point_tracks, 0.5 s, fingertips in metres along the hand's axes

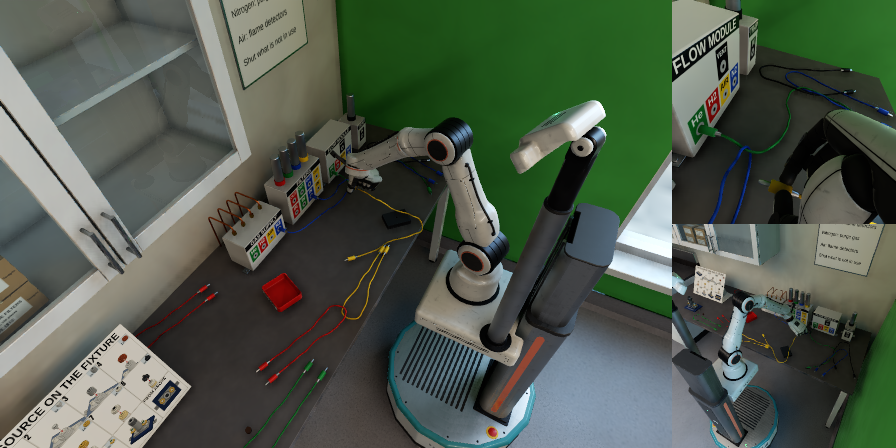R 76 -147 1678, -27 56 78, 63 -51 58, 0, tips 24 52 154, 27 79 155, 9 64 88, -15 61 79, -31 60 72. Base. Camera 2049, -7 -67 -73
0: (362.5, 169.3, 1.584)
1: (351.7, 189.2, 1.673)
2: (354.6, 187.0, 1.684)
3 thumb: (0.024, 0.052, 0.154)
4 index: (0.027, 0.079, 0.155)
5 middle: (0.009, 0.064, 0.088)
6 ring: (-0.015, 0.061, 0.079)
7 little: (-0.031, 0.060, 0.072)
base: (0.000, 0.000, 0.000)

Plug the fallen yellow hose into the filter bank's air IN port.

0: (338.1, 172.4, 1.635)
1: (327.8, 193.5, 1.712)
2: (330.3, 191.5, 1.726)
3 thumb: (0.030, 0.084, 0.134)
4 index: (0.032, 0.051, 0.135)
6 ring: (-0.015, 0.062, 0.079)
7 little: (-0.030, 0.059, 0.073)
